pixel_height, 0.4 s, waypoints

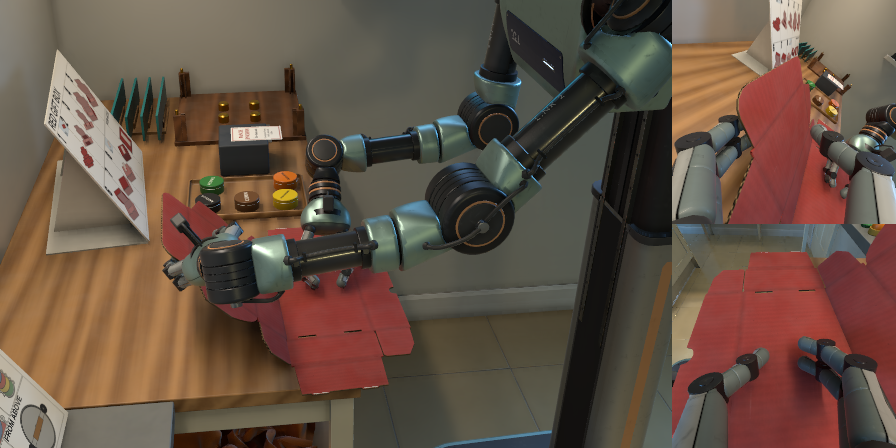R -14 810 1214, 3 63 -77, -99 -8 -11, 30, tips 0 -24 146, 12 23 147, -12 22 146. L -208 668 1080, -32 40 86, 75 -45 49, 56, tips 0 37 146, 12 -36 147, -12 -36 147. Base. Camera 834, 0 50 87, 100 0 0

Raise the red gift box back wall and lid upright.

R323264044501501497543t500484500i500517500m500533500 L197251163500500500499t500500500i500501500m500500500 B500500500
